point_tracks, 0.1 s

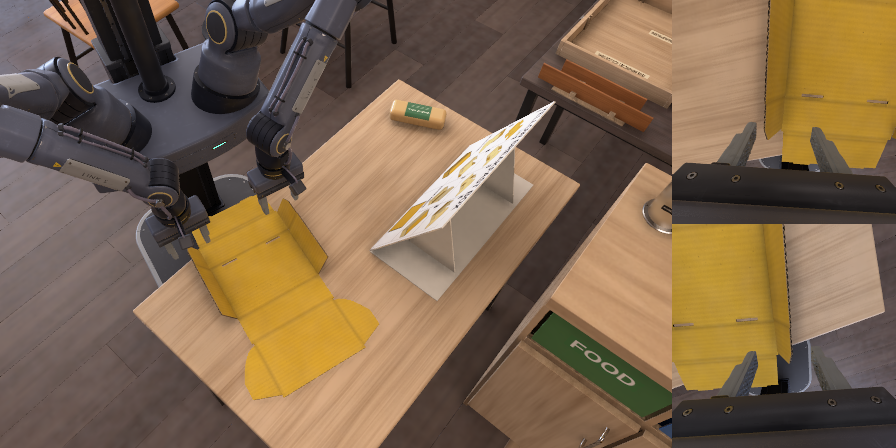R -313 45 1143, 1 53 85, -85 46 -27, 64. L -127 -52 1207, 0 54 84, -85 45 -29, 64. Base. Camera 1086, 0 -53 -85
0: (174.0, 213.4, 1.041)
1: (206.7, 234.8, 1.155)
2: (170.9, 253.0, 1.132)
10: (273.8, 167.1, 1.106)
11: (262.4, 208.4, 1.195)
12: (295.1, 192.2, 1.219)
base: (0.000, 0.000, 0.000)

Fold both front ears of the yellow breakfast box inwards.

0: (172.7, 212.0, 1.045)
1: (205.0, 233.4, 1.159)
2: (169.2, 251.4, 1.136)
10: (273.6, 163.4, 1.110)
11: (262.2, 204.7, 1.200)
12: (294.8, 188.6, 1.224)
